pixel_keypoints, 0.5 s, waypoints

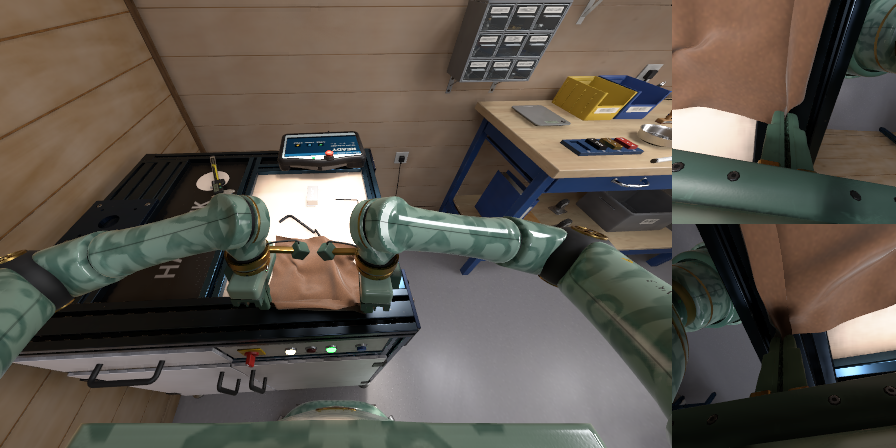R 64 163 452, -1 78 63, 4 -63 78, 2. L -145 158 457, -1 78 63, -2 63 -78, 2. Base. Head 0 49. Camera 1388, 0 -66 -75

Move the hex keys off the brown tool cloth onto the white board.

R537564495532636476530609512 L414559494425632477430604511 B500500500 E500500
